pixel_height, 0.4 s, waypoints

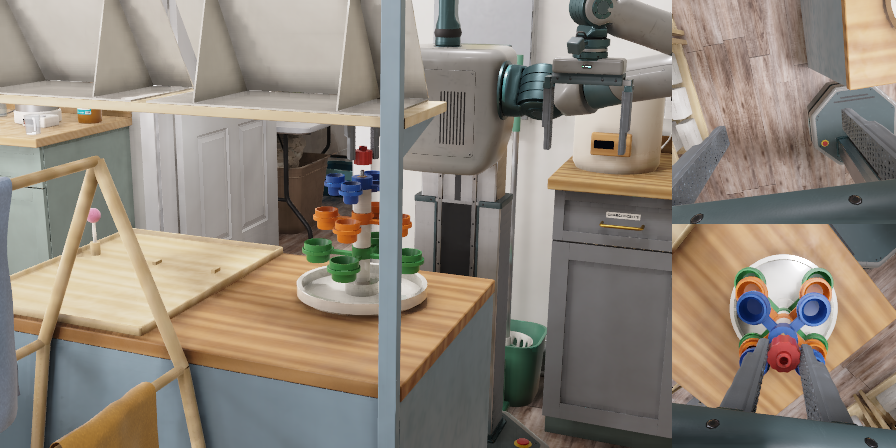R 50 328 1765, 0 100 0, 97 0 24, 35. L 473 315 1762, 0 100 0, -91 0 42, 128. Base. Camera 618, 0 26 97, 100 0 0

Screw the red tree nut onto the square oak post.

R361152291500500500490 L583144304500500500500 B500499500
